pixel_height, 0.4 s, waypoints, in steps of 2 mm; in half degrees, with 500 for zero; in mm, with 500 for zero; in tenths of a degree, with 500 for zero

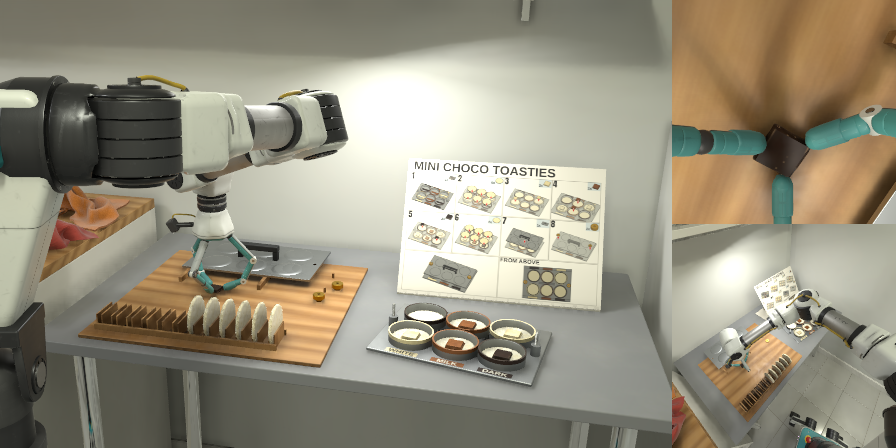R -249 669 1453, 0 100 0, 36 0 93, 31, tips 0 -20 166, 21 11 167, -20 10 167. Base. Camera 1421, 0 32 95, 100 -1 0

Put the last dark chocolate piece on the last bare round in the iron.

R229277402500500500485t500502499i494498498m506498498 B500500500
